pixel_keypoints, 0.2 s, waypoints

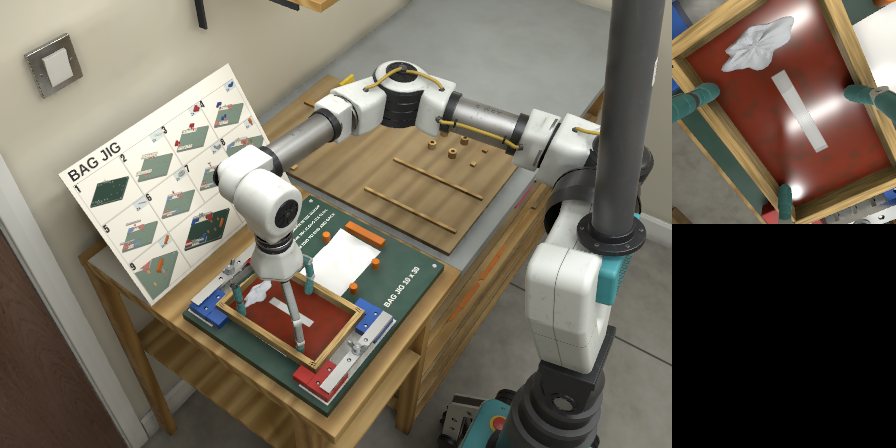R -95 166 1159, 1 68 73, 99 7 -8, 137, tips 0 -76 200, 63 36 200, -65 39 200. Base. Camera 1004, -1 -68 -73

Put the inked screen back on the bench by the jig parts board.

R442565489400622491494634489t500497499i513507497m494501499 B500500500
